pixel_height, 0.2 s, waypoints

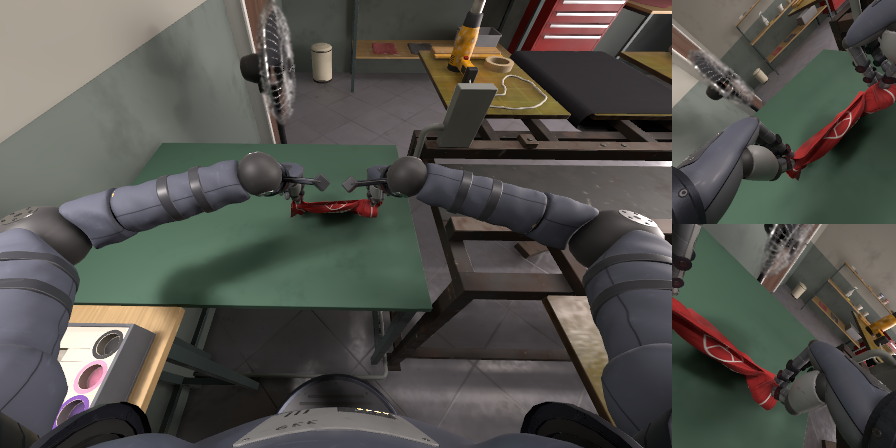R 99 488 469, 0 99 11, -14 -11 98, 0, tips 18 33 124, 22 48 125, 7 48 126, -12 47 122, -28 49 109. L -99 463 447, 0 99 11, -14 11 -98, 0, tips 16 -41 125, 22 -53 126, 4 -49 125, -12 -47 122, -27 -49 110. Base. Head 0 52. Camera 556, 0 79 62, 100 0 0

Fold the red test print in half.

R372204060504500500500t502534484i496480490m498490493r500500500l500500500 L296206081504500500500t504462479i496524489m501509494r500500500l500500500 B500500500 E499500
